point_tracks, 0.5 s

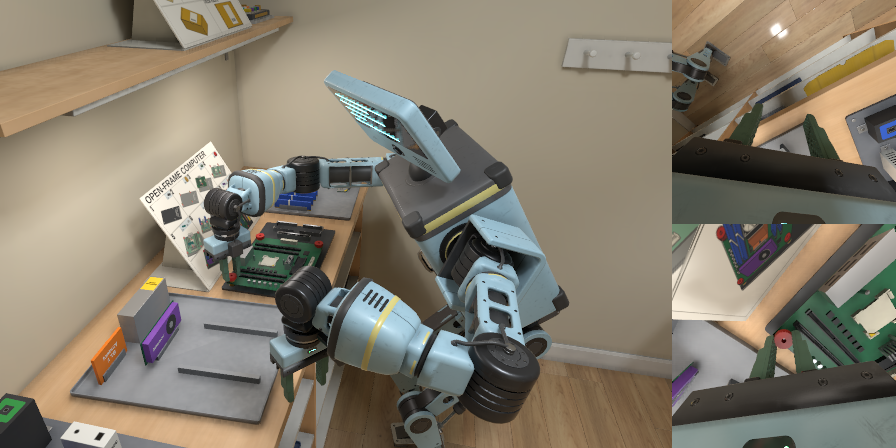R -279 132 1245, -2 87 49, 71 -34 62, 23. L -56 292 846, -2 87 49, -82 27 -51, 58. Base. Camera 786, 2 -87 -50
0: (226.0, 234.1, 1.186)
1: (223.5, 275.9, 1.232)
2: (237.1, 269.5, 1.258)
10: (303.5, 334.6, 0.787)
11: (285.6, 394.1, 0.826)
12: (322.1, 375.1, 0.866)
base: (0.000, 0.000, 0.000)

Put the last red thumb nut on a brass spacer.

0: (226.2, 233.9, 1.187)
1: (227.3, 271.6, 1.249)
2: (233.8, 273.3, 1.243)
10: (303.4, 334.3, 0.787)
11: (285.5, 393.9, 0.826)
12: (322.0, 374.9, 0.866)
